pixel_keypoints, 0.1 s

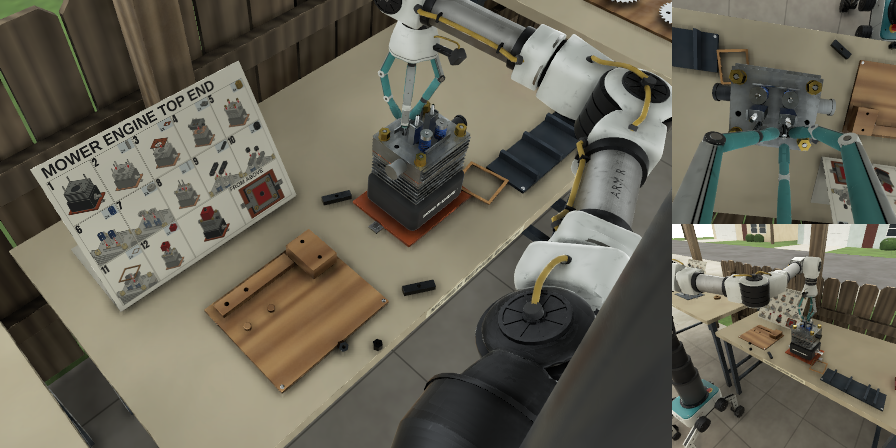R 128 -197 1170, -1 63 78, -93 28 -23, 16, tips 0 -14 199, 12 7 199, -13 8 200. Base. Camera 1024, 0 -62 -79

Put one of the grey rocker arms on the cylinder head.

R578239469581319473560329470t500494500i506503500m496502499 B500500500
